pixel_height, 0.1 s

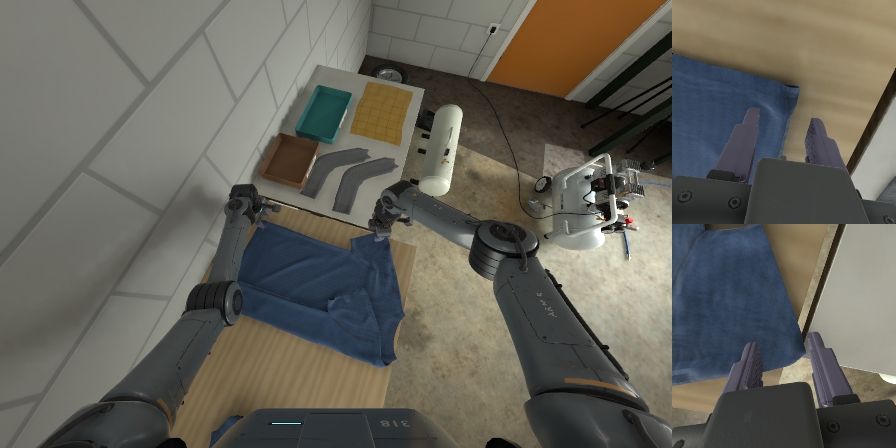R 164 866 301, 0 100 0, -11 0 99, 45. L -297 872 360, 0 100 0, 32 0 95, 46. Base. Head 0 69. Camera 925, 0 93 36, 100 0 0

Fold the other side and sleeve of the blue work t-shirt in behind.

R374233040500493500500 L263220037500500500500 B500500500
